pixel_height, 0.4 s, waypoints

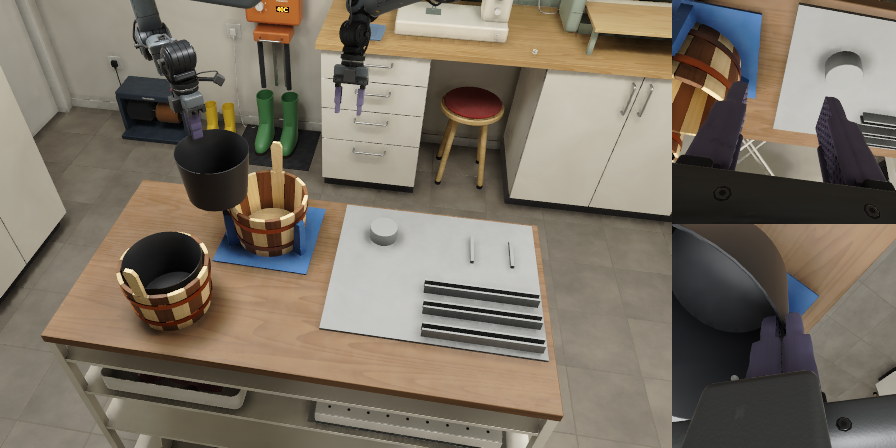R -364 840 1217, 5 100 -8, -58 9 81, 5. L 42 863 1371, -8 90 -43, 98 -1 -19, 52. Base. Camera 1155, 1 69 72, 100 -1 0

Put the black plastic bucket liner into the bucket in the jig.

R244132309499500498495 B500500500
